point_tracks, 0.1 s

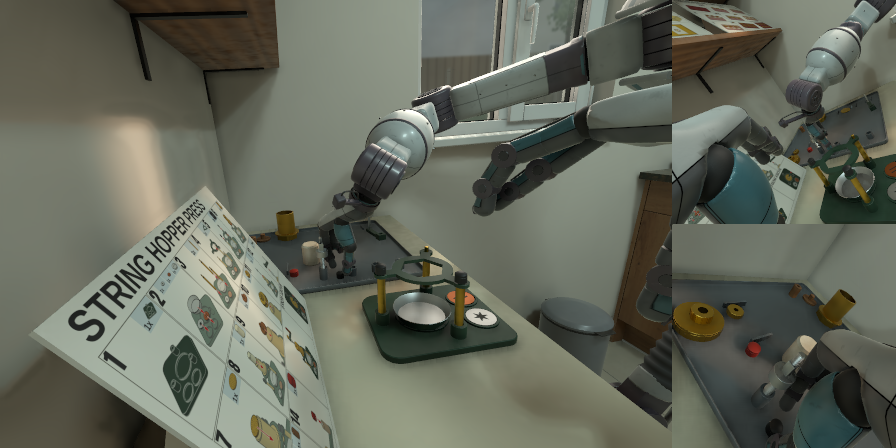R 8 94 713, 7 95 30, -61 -20 77, 15, tips 21 33 153, 23 83 155, 9 54 93. L 205 16 268, -20 76 61, 57 60 -56, 119, tips 21 14 152, 30 -130 154, 6 -130 154. Base. Camera 344, -7 -95 -30
0: (335.0, 214.2, 0.677)
1: (343.2, 265.2, 0.699)
2: (333.9, 260.8, 0.726)
3: (0.021, 0.033, 0.153)
4: (0.023, 0.083, 0.155)
5: (0.009, 0.054, 0.093)
10: (691.3, 104.7, 0.194)
11: (657.7, 298.5, 0.229)
12: (497.6, 197.3, 0.307)
13: (0.021, 0.014, 0.152)
14: (0.030, -0.130, 0.154)
15: (0.006, -0.130, 0.154)
base: (0.000, 0.000, 0.000)

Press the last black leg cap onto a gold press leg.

0: (335.2, 216.7, 0.679)
1: (343.4, 267.6, 0.701)
2: (334.1, 263.0, 0.728)
4: (0.023, 0.083, 0.154)
5: (0.009, 0.054, 0.092)
10: (690.8, 104.5, 0.195)
11: (657.2, 298.2, 0.229)
12: (497.4, 197.0, 0.307)
13: (0.021, 0.013, 0.152)
